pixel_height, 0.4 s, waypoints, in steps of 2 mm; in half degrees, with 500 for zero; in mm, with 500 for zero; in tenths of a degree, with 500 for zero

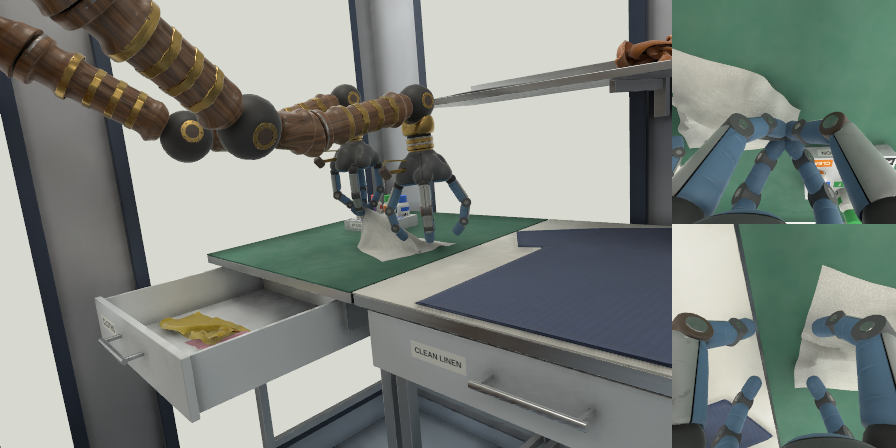R 188 227 1097, 3 100 -4, 19 4 98, 98, tips 0 -59 179, 59 0 179, 0 58 179, -58 0 179. L 50 193 1286, 6 100 -1, -98 6 18, 4, tips 0 13 174, 11 4 174, -2 -10 174, -11 0 174. Base. Camera 1083, -2 17 99, 99 11 0

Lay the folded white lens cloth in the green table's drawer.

R428228429500500500507t500497500i503500500m500503500r497500500 L361206449499500498496t500487491i476497483m502523484r523500484 B500500500
